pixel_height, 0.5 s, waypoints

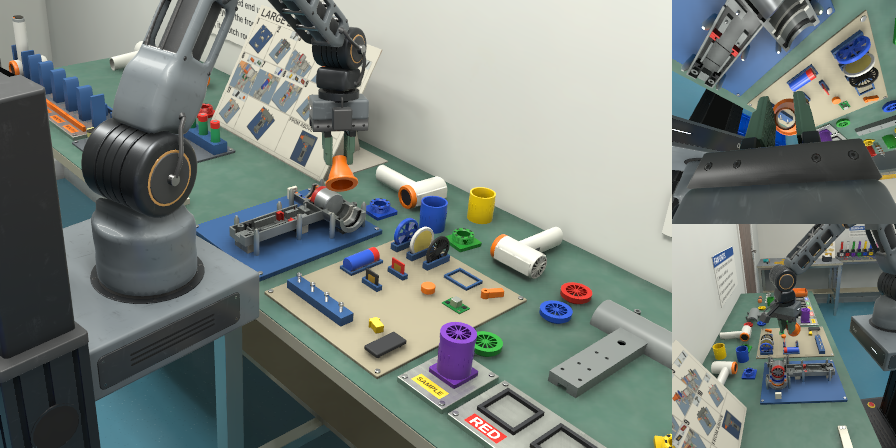R 28 614 1378, 3 99 -14, 99 -1 15, 24. Base. Camera 787, 2 48 88, 100 -4 0

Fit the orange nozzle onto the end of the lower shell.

R302126175451459483493
